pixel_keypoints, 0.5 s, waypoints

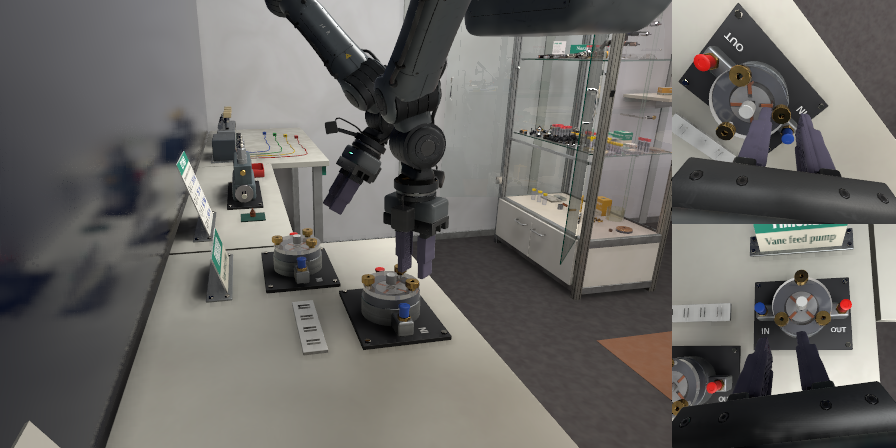R -3 -41 1032, -51 86 10, -33 -30 89, 29. L 132 71 836, 4 94 35, 73 21 -65, 30. Base. Camera 1299, -1 -95 -33

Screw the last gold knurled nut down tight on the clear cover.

R527394499 L592445399612539460562537431 B500500500
